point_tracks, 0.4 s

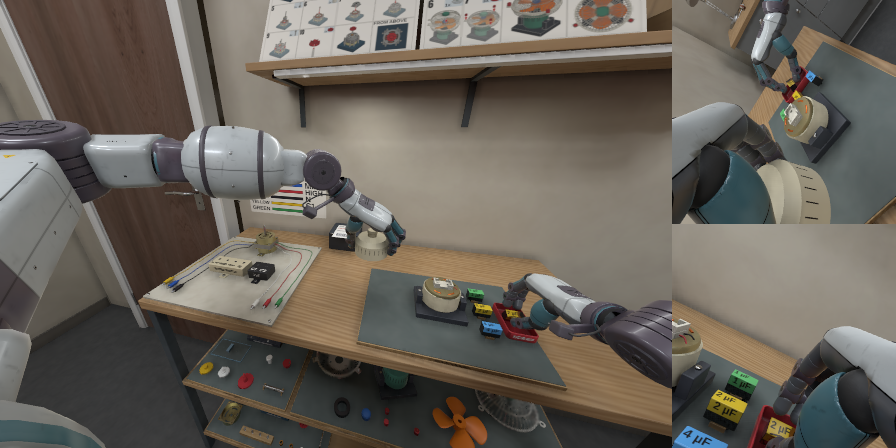R 428 209 535, -4 65 76, 24 -73 64, 24, tips 21 35 153, 30 80 155, 6 80 154. L 99 58 608, 13 68 72, -96 -10 27, 84, tips 21 -3 154, 30 -107 155, 6 -107 154. Camera 1276, 0 -92 -39
0: (553.5, 289.0, 0.444)
1: (517.0, 319.9, 0.521)
2: (511.9, 301.7, 0.549)
3: (0.021, 0.035, 0.153)
4: (0.030, 0.080, 0.155)
5: (0.006, 0.080, 0.154)
10: (370.9, 212.6, 0.521)
11: (352.7, 241.9, 0.622)
12: (391.1, 246.8, 0.594)
13: (0.021, -0.003, 0.154)
14: (0.030, -0.107, 0.155)
15: (0.006, -0.107, 0.154)

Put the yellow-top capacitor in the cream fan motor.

0: (532.3, 268.5, 0.462)
1: (503.7, 309.3, 0.520)
2: (497.8, 293.2, 0.555)
3: (0.021, 0.036, 0.153)
4: (0.030, 0.081, 0.155)
10: (370.9, 212.5, 0.521)
11: (355.4, 242.1, 0.619)
12: (388.1, 246.3, 0.596)
13: (0.022, -0.012, 0.155)
14: (0.030, -0.102, 0.155)
15: (0.006, -0.104, 0.154)
